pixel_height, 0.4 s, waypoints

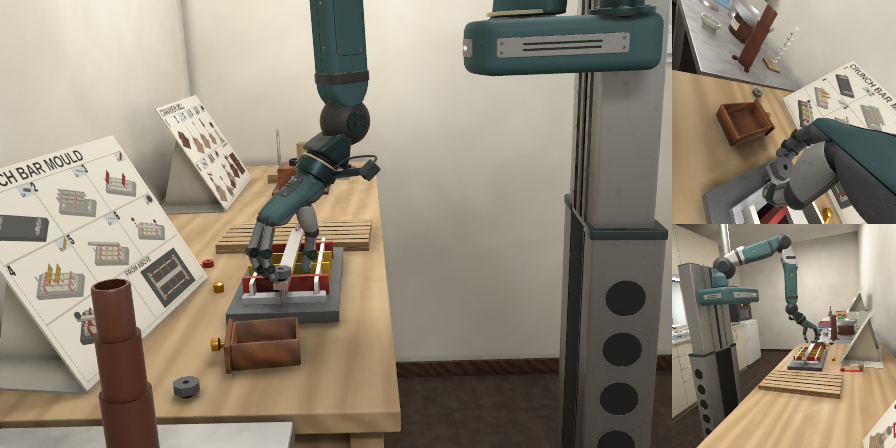R -86 328 981, -1 100 -1, -88 -1 -47, 42, tips 15 20 124, 23 74 125, 7 78 126. Base. Camera 412, -1 26 97, 100 5 0

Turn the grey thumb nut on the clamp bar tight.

R285262083500507499498t500500500i500500500m499494499 B500500500
